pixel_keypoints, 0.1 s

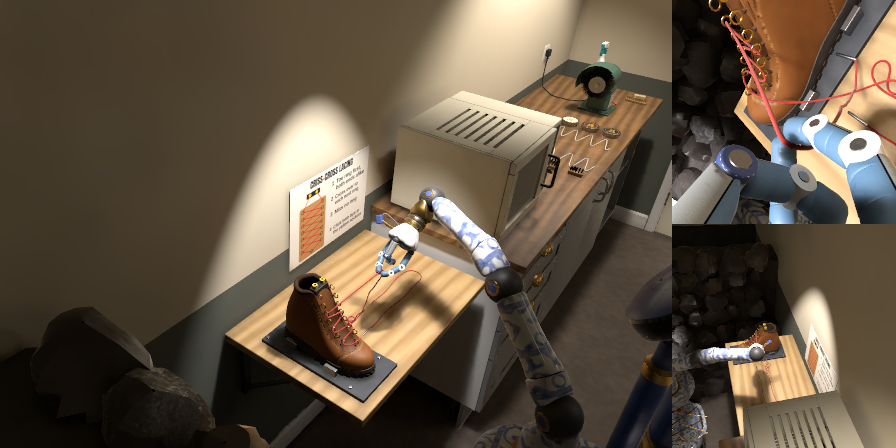R 130 131 1678, -58 81 -9, 36 36 86, 14, tips 0 27 99, 7 4 147, -7 4 147. Base. Camera 2038, 5 -84 -54

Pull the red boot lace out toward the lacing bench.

R570514499544564501546568496t500501502i499500500m500501500 B500500500
